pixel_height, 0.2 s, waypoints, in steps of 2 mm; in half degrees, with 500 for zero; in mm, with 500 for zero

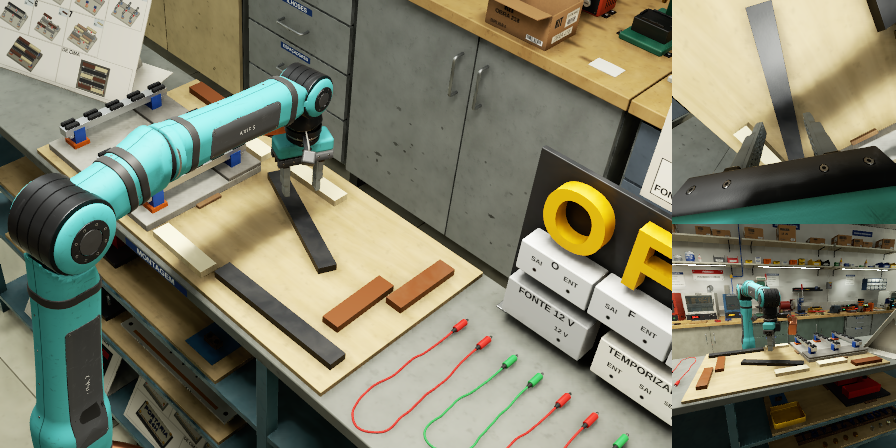R -8 1154 1419, 0 100 0, -93 0 -37, 52. Camera 2119, 3 66 75, 100 -5 0

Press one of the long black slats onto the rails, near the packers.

R299213446500501500500
